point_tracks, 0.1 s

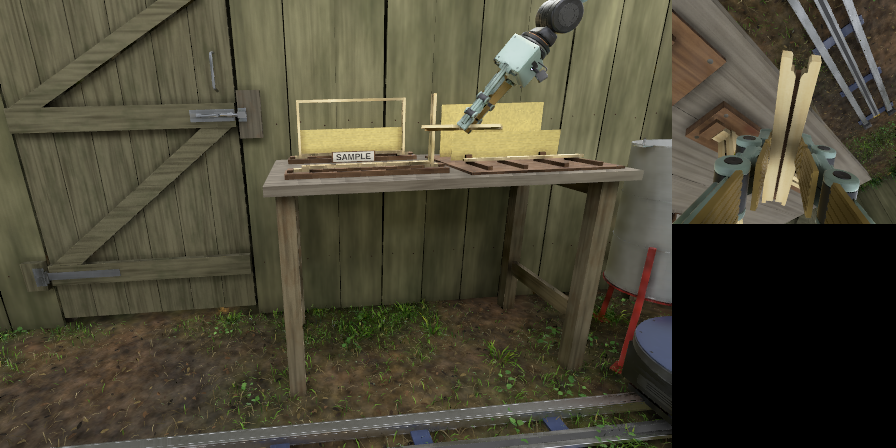R 391 -300 1084, -58 74 34, -56 -6 -83, 26. Base. Camera 1007, -3 -96 -30
0: (497.0, 86.5, 1.044)
1: (469.2, 123.8, 1.103)
2: (465.2, 119.3, 1.065)
base: (0.000, 0.000, 0.000)

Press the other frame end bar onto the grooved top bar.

0: (477.8, 86.7, 1.041)
1: (449.6, 122.8, 1.090)
2: (446.4, 120.0, 1.076)
